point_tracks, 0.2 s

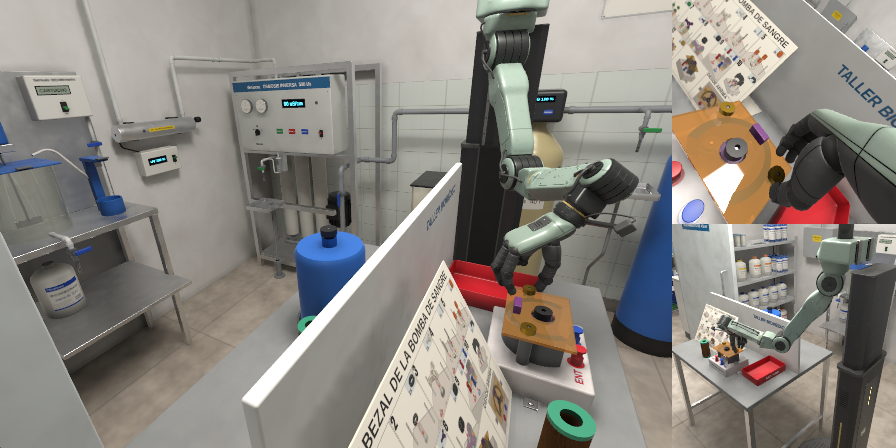R 416 136 732, 5 92 38, -99 -1 16, 41, tips 16 23 149, 31 83 150, 8 84 150, -13 48 80. Base. Camera 576, -5 -92 -38
0: (532.4, 235.0, 0.686)
1: (537.7, 284.8, 0.727)
2: (508.1, 283.7, 0.737)
3: (0.016, 0.023, 0.149)
4: (0.031, 0.083, 0.150)
5: (0.008, 0.084, 0.150)
6: (-0.013, 0.048, 0.080)
base: (0.000, 0.000, 0.000)

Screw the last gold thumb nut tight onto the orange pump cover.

0: (532.3, 235.5, 0.685)
1: (538.1, 285.4, 0.726)
2: (507.6, 284.3, 0.736)
3: (0.024, 0.022, 0.150)
